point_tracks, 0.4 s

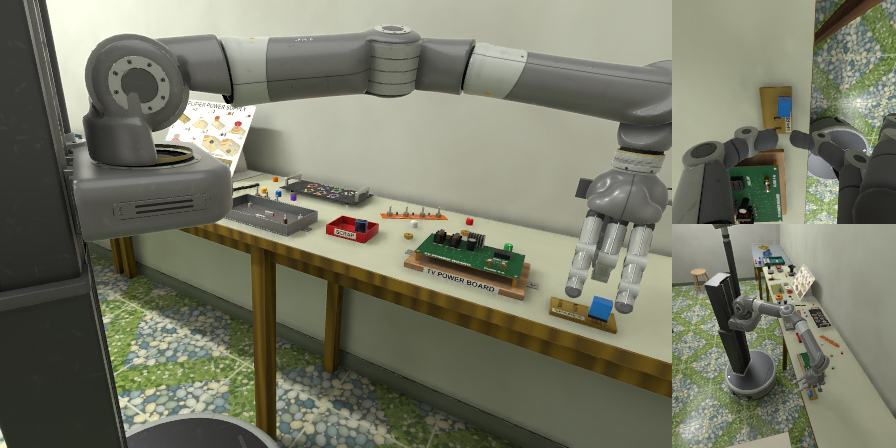R 441 83 630, -6 93 35, -58 25 -78, 13, tips 0 -19 157, 30 124 157, 0 17 160, -30 125 157. Camera 1171, 5 -93 -36
0: (621.3, 204.2, 0.588)
1: (598.0, 268.8, 0.643)
2: (597.3, 275.8, 0.617)
3: (0.000, -0.019, 0.157)
4: (0.030, 0.124, 0.157)
5: (0.000, 0.017, 0.160)
6: (-0.030, 0.125, 0.157)

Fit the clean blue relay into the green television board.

0: (631.6, 217.5, 0.582)
1: (607.9, 281.4, 0.637)
2: (607.5, 289.1, 0.612)
3: (0.000, -0.019, 0.158)
4: (0.030, 0.124, 0.158)
6: (-0.030, 0.124, 0.157)
